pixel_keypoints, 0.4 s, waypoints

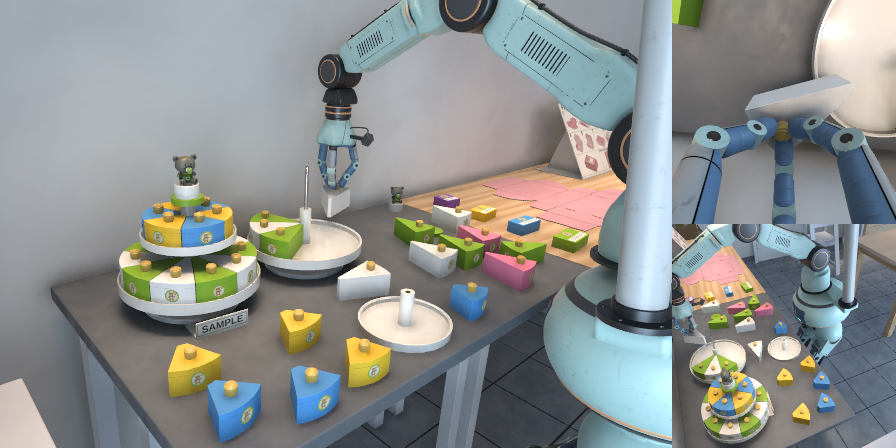R -3 -99 1201, -5 94 34, -95 7 -31, 12, tips 0 -16 146, 11 6 146, -11 6 146. Base. Camera 455, 5 -94 -34

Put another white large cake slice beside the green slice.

R471364463472441467467444462t500509496i487493493m513493493 B500500500
